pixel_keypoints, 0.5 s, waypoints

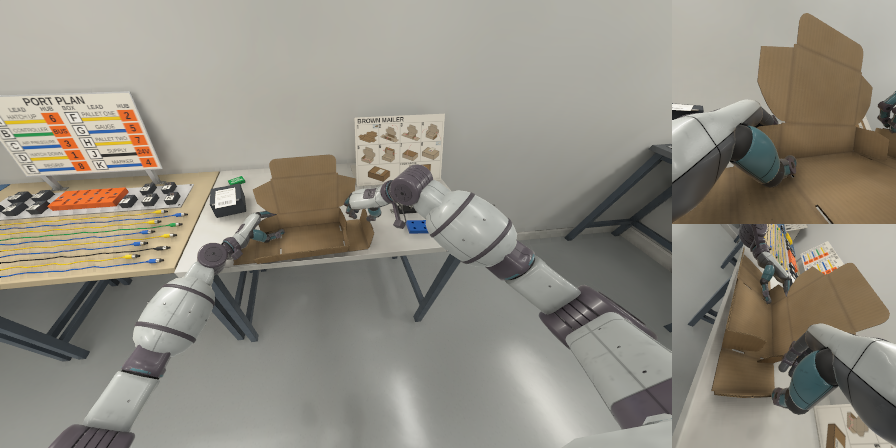R 95 -31 792, 8 37 93, -94 -27 19, 32, tips 24 34 153, 30 86 155, 6 87 154. L -215 18 852, 72 12 68, 8 97 -25, 25, tips 31 -45 150, 30 -92 154, 6 -88 154. Base. Head -7 45. Camera 1482, 0 -71 -71

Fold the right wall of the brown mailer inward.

R536459489540491489522476494t498487500i500508500m500507500 L414503509444520507444497511t491516503i500502500m500501500 B500500500
